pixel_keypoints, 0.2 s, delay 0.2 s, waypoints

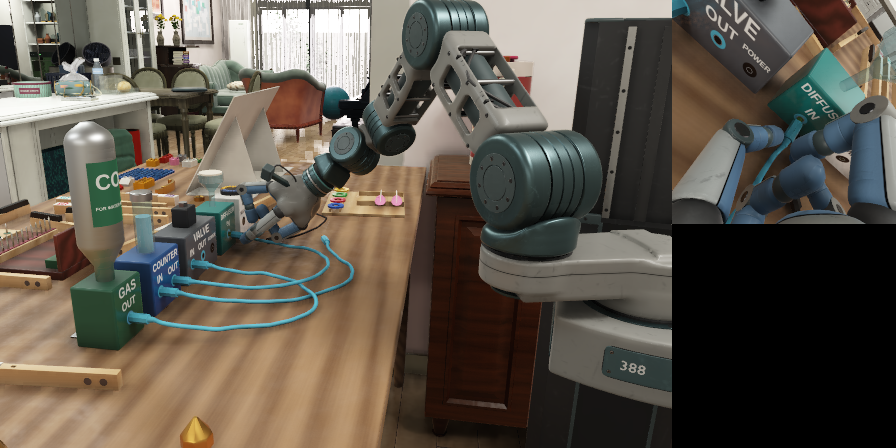R -163 20 1115, -75 57 33, 19 -29 94, 17, tips 0 -14 158, 21 0 125, 0 22 157, 24 0 98. Base. Camera 380, 0 -96 -29

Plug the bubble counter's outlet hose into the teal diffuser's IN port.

R461461501412519500418510500t500500500i500500500m500500500r500500500 B500500500
